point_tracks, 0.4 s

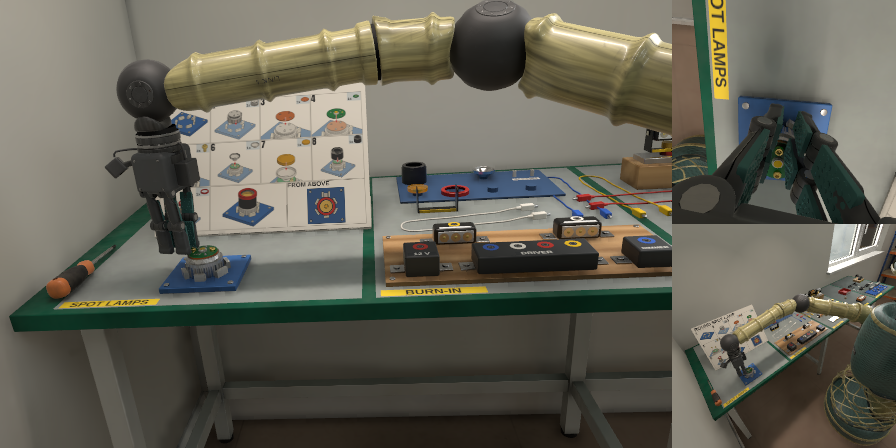R -250 26 837, 7 93 35, 26 -36 90, 14. Base. Camera 367, -7 -93 -35
0: (162.9, 165.4, 0.795)
1: (171.4, 243.3, 0.822)
2: (182.6, 235.1, 0.852)
base: (0.000, 0.000, 0.000)

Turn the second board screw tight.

0: (162.0, 168.7, 0.778)
1: (180.1, 246.9, 0.807)
2: (172.6, 240.9, 0.833)
base: (0.000, 0.000, -0.001)
